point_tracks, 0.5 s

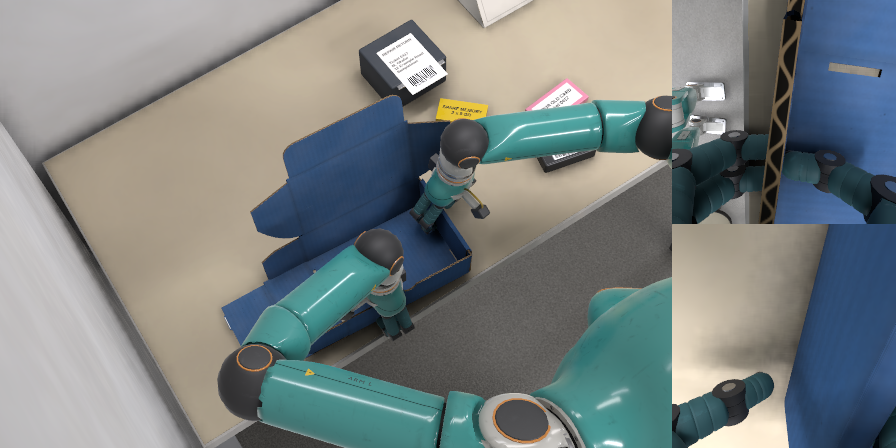R 177 -22 1696, -6 42 91, -75 58 -32, 24, tips 0 -16 131, 12 27 145, -12 23 141. L 79 151 1637, 8 46 88, -53 -73 43, 0, tips 0 7 127, 12 -9 129, -12 -10 128. Base. Camera 2315, -9 -47 -88
0: (450.7, 177.6, 1.587)
1: (448.2, 202.7, 1.703)
2: (429.9, 217.5, 1.689)
3: (0.000, -0.016, 0.131)
4: (0.012, 0.027, 0.145)
5: (-0.012, 0.023, 0.141)
10: (380.4, 284.9, 1.531)
11: (379.9, 310.0, 1.642)
12: (386.6, 319.3, 1.633)
13: (0.000, 0.007, 0.127)
14: (0.012, -0.009, 0.129)
15: (-0.012, -0.010, 0.128)
base: (0.000, 0.000, 0.000)

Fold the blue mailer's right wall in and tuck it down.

0: (451.0, 178.5, 1.602)
1: (446.0, 205.3, 1.715)
2: (434.0, 215.9, 1.706)
4: (0.012, 0.022, 0.144)
5: (-0.012, 0.020, 0.141)
10: (379.6, 289.4, 1.540)
11: (379.4, 315.1, 1.649)
12: (386.2, 324.3, 1.641)
13: (0.000, -0.007, 0.118)
14: (0.012, 0.004, 0.123)
15: (-0.012, 0.001, 0.122)
base: (0.000, 0.000, -0.001)
